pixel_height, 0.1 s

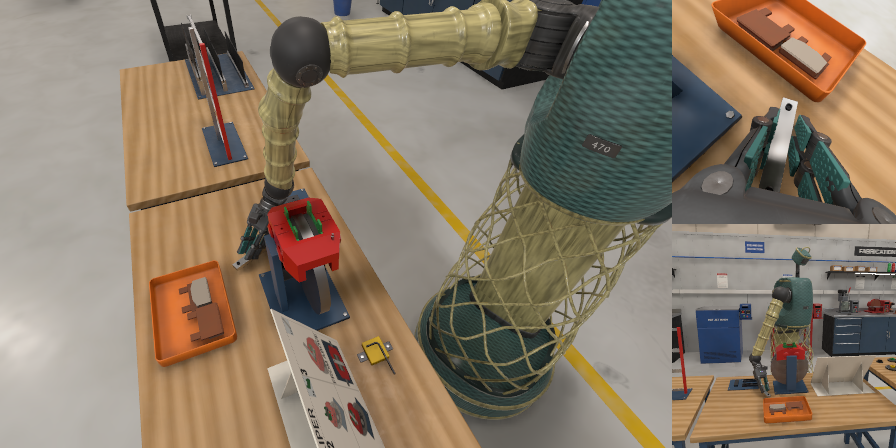R -262 894 731, -43 76 -48, -75 0 67, 23. Base. Camera 944, 1 72 69, 100 -1 0

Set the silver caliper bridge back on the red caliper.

R246240099500503500477 B500500500
